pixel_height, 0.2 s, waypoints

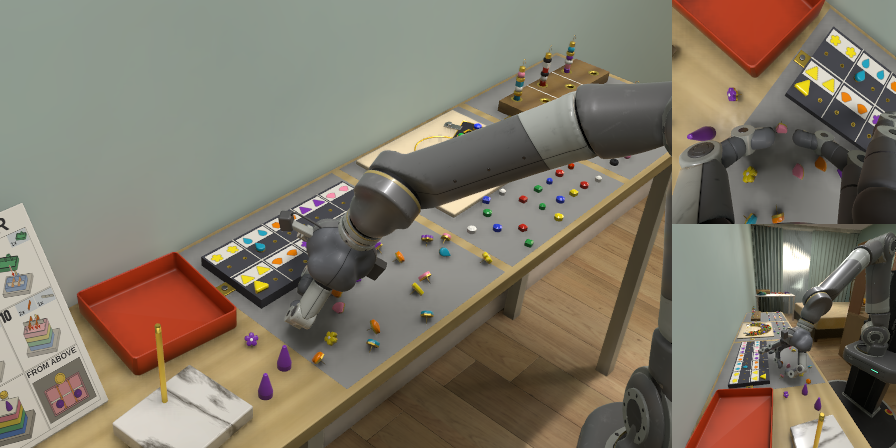R -14 904 1033, -43 88 20, 21 -12 97, 21, tips 0 -23 158, 30 122 159, 0 21 160, -30 125 157. Base. Camera 939, 3 59 81, 100 -5 0

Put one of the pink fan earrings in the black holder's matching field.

R297311010500500500501t500499500i500504496m500500500r500499500 B500500500
